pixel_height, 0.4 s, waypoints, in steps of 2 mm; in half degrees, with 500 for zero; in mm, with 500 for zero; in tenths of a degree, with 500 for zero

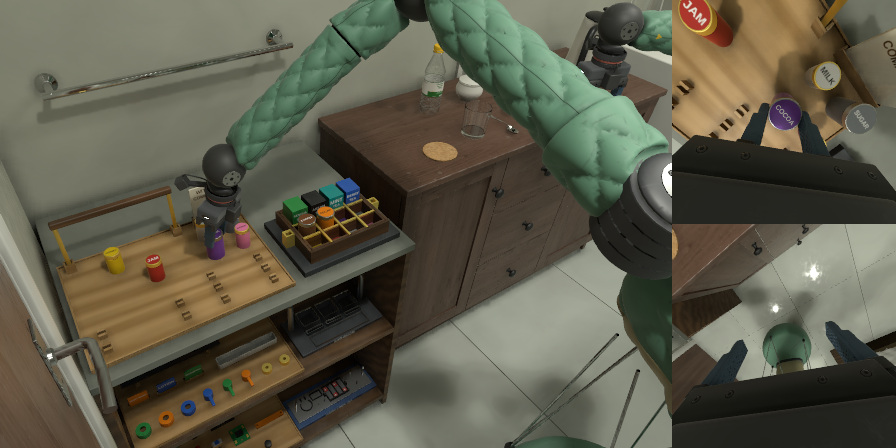R 626 591 1139, 0 100 0, 97 0 26, 110. L -251 799 891, -22 97 7, 35 1 94, 41. Base. Camera 1609, 2 65 76, 100 -3 0

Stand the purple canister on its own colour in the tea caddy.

R587110509 L212203450500500500494 B500500500
